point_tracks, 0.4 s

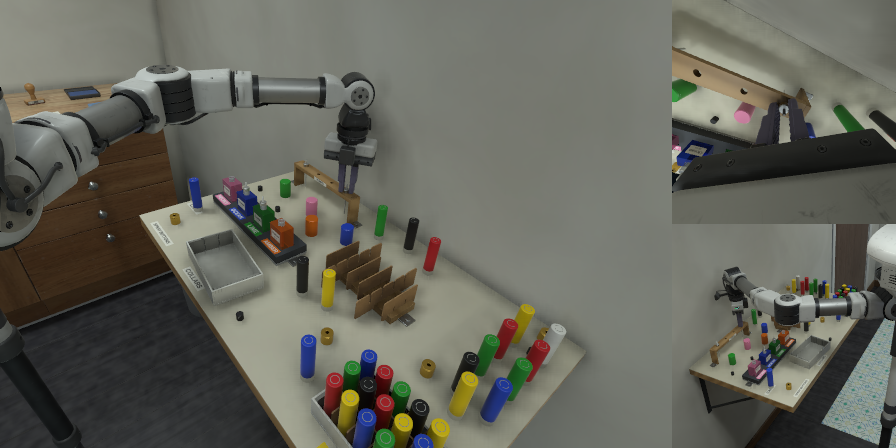R 26 -88 910, -7 82 56, 97 19 -16, 14. Base. Camera 521, 7 -82 -56
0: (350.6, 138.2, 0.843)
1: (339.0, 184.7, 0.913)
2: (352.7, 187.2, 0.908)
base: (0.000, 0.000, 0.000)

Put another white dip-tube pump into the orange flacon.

0: (351.1, 131.9, 0.835)
1: (342.3, 179.9, 0.904)
2: (350.5, 181.3, 0.901)
